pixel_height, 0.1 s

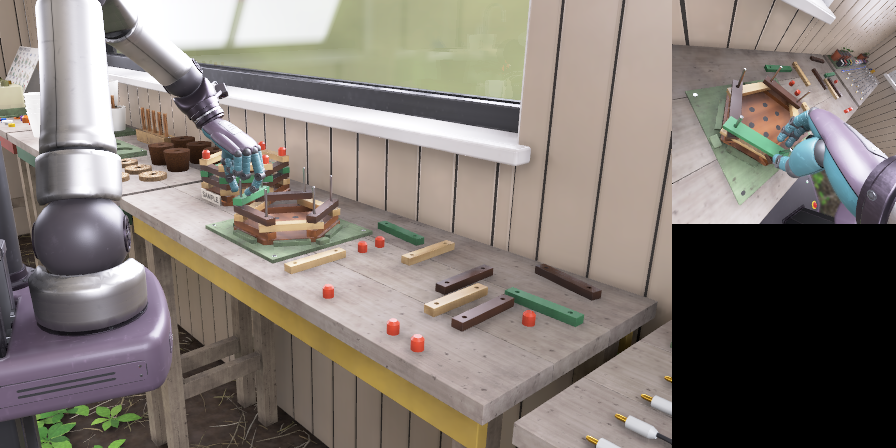R -188 325 1193, -4 100 3, 94 4 -33, 20, tips 15 32 125, 22 67 125, 3 67 125, -10 40 66, -22 39 60. Base. Camera 422, 0 32 95, 100 1 0

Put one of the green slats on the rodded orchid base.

R244164141500493500517t500489499i501505500m502506500r500501500l500500500 B500500500
